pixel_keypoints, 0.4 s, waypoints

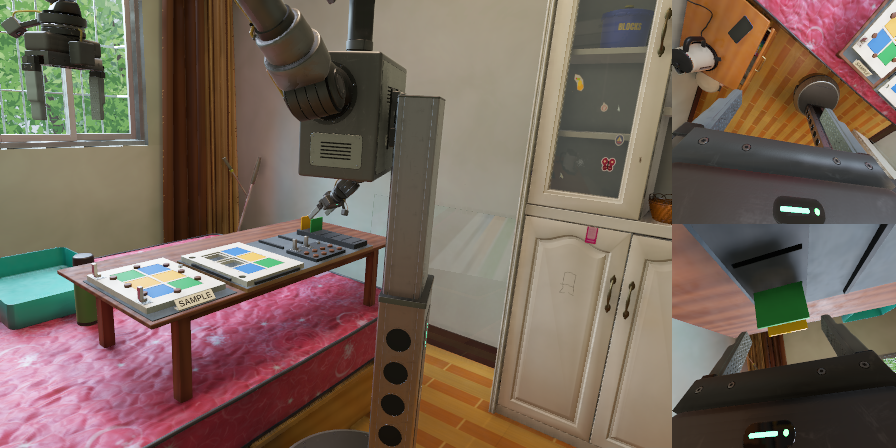R -71 -43 2026, -59 56 59, -62 15 -77, 98. L -451 -189 788, -5 97 24, 29 -21 93, 110. Base. Camera 1337, 5 -97 -24

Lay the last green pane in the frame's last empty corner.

R498473506 L229221500 B500500500
